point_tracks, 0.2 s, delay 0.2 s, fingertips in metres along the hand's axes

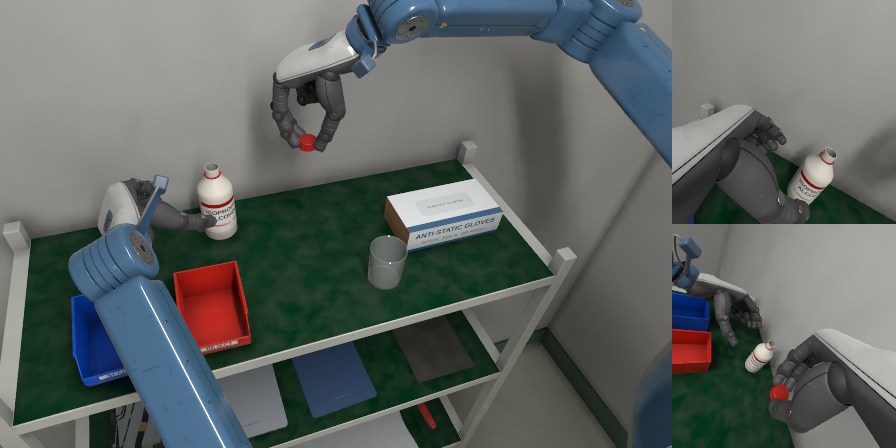R -49 -149 856, -6 70 71, -92 -32 24, 21, tips 22 43 176, 34 84 178, 8 87 178, -15 61 79, -31 59 72. L -281 -31 899, 40 -5 91, 84 41 -35, 103, tips 22 -4 177, 30 -129 178, 6 -129 178, -18 -130 173, -39 -132 153. Camera 763, 5 -71 -70
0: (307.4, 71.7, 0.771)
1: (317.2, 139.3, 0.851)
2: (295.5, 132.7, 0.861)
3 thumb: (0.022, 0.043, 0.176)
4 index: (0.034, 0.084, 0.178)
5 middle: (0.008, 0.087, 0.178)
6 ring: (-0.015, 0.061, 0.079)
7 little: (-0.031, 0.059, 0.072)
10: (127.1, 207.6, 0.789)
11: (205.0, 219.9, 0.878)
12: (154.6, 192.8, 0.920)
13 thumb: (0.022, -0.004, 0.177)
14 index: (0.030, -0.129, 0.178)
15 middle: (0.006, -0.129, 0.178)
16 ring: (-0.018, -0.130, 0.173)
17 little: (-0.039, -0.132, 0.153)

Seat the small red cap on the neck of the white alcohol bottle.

0: (308.2, 75.3, 0.779)
1: (314.5, 139.6, 0.863)
2: (299.2, 138.2, 0.864)
3 thumb: (0.025, 0.071, 0.167)
4 index: (0.032, 0.071, 0.174)
5 middle: (0.008, 0.073, 0.172)
7 little: (-0.030, 0.059, 0.072)
10: (136.8, 206.6, 0.810)
11: (211.7, 218.7, 0.899)
12: (161.4, 192.5, 0.941)
14 index: (0.030, -0.129, 0.177)
